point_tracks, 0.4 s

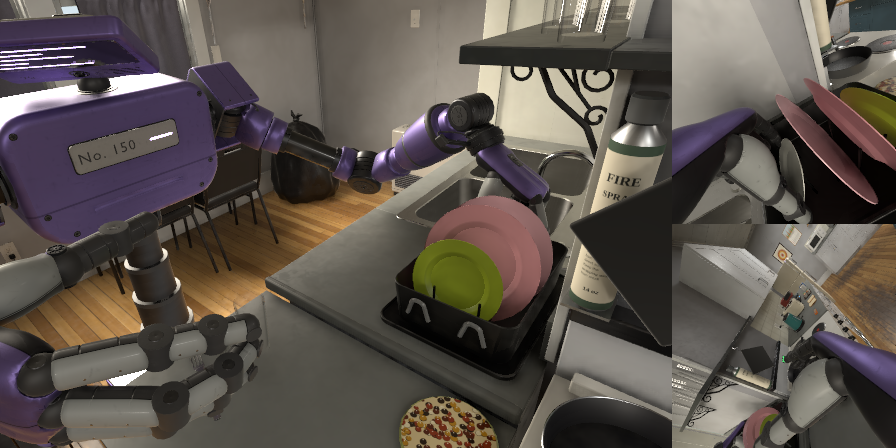R -157 54 421, 72 -35 60, 68 50 -53, 168, tips 26 -18 216, 37 182 218, 7 183 219, -22 184 213, -49 181 180. L 414 50 1019, -5 93 37, -76 -28 59, 102, tips 26 9 219, 27 -159 220, 11 -79 110, -17 -75 98, -38 -73 89. Camera 659, -6 -87 -48
0: (46.8, 335.7, 0.349)
1: (140.6, 228.4, 0.471)
2: (231.9, 335.3, 0.372)
3: (0.026, -0.018, 0.216)
4: (0.037, 0.182, 0.218)
5: (0.007, 0.183, 0.219)
6: (-0.022, 0.184, 0.213)
7: (-0.049, 0.181, 0.180)
10: (513.2, 196.9, 0.974)
11: (479.3, 236.0, 1.055)
12: (528.7, 251.0, 0.983)
13: (0.026, 0.009, 0.219)
14: (0.027, -0.159, 0.220)
15: (0.011, -0.079, 0.110)
16: (-0.017, -0.075, 0.098)
17: (-0.038, -0.073, 0.089)

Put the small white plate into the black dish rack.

0: (46.8, 335.7, 0.349)
1: (140.6, 228.4, 0.471)
2: (231.9, 335.1, 0.372)
10: (512.5, 199.8, 0.977)
11: (481.8, 239.4, 1.054)
12: (524.9, 252.6, 0.990)
13: (0.026, -0.005, 0.222)
14: (0.027, -0.144, 0.221)
15: (0.011, -0.078, 0.110)
16: (-0.018, -0.076, 0.098)
